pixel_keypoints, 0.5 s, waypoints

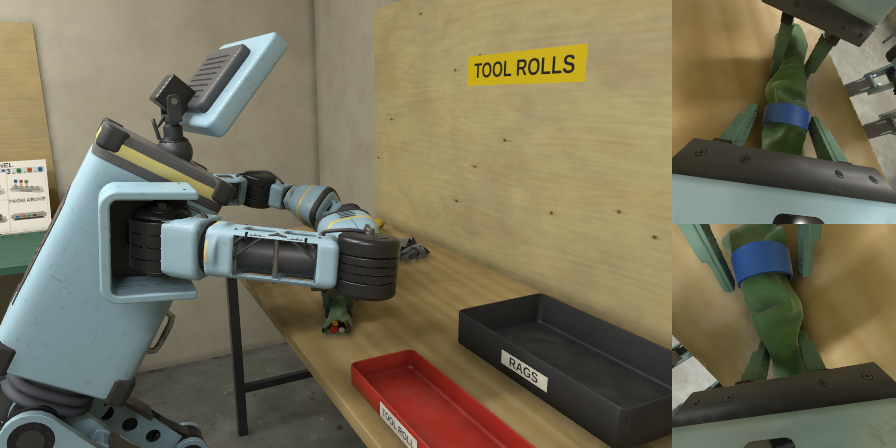R 6 199 1219, 4 87 49, 100 -1 -8, 38. L 13 166 1300, -14 84 -53, -99 -13 5, 72. Base. Camera 501, -2 -97 -24

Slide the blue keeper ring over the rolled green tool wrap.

R499561499483627500520627499 L508525506484587509524592508 B500500500
